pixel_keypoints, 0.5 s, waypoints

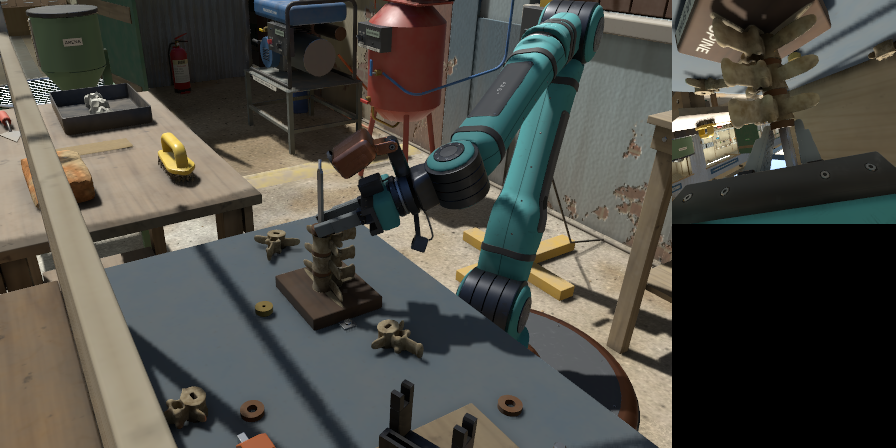R -19 -1 947, -92 33 22, -4 45 -89, 29. Camera 579, 0 -89 -46

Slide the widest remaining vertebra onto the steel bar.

R558459500491485506488511493
